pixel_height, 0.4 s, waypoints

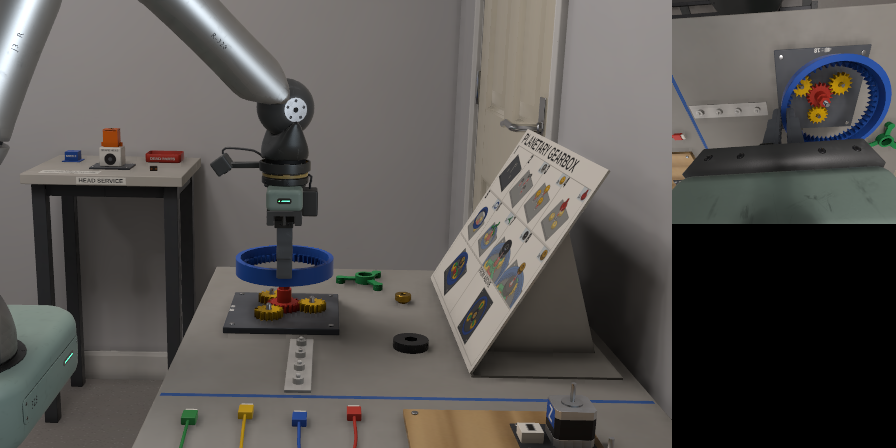R -65 328 1147, 0 100 0, -4 0 100, 7. Base. Camera 422, 0 22 97, 100 -2 0

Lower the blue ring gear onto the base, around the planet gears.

R283297050500500500494 B500500500
